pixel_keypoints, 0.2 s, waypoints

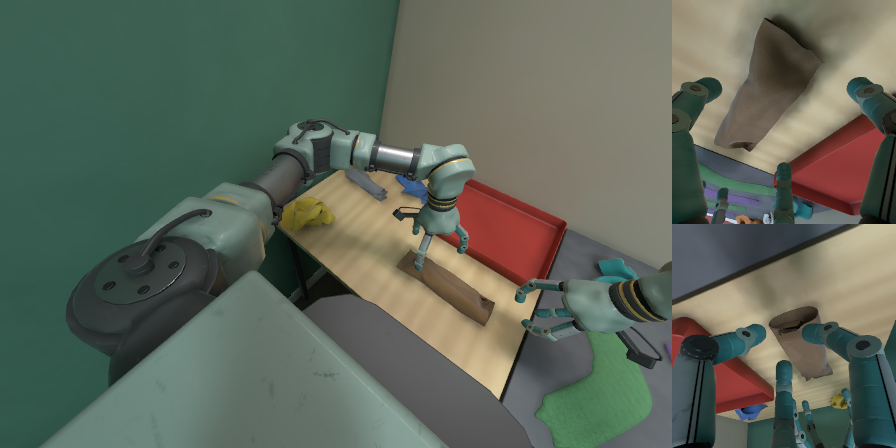R 422 189 484, -23 44 87, -97 -18 -16, 40, tips 0 -28 147, 24 14 147, -24 14 147. L 255 64 598, 15 73 67, -32 -61 73, 125, tips 0 71 147, 61 -35 147, -61 -35 146. Base. Camera 591, 0 -64 -77

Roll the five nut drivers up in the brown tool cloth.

R767619483708633487684630483t500500500i500500500m500500500 L606488488581511496618571487t500500500i500500500m500500501 B500500500
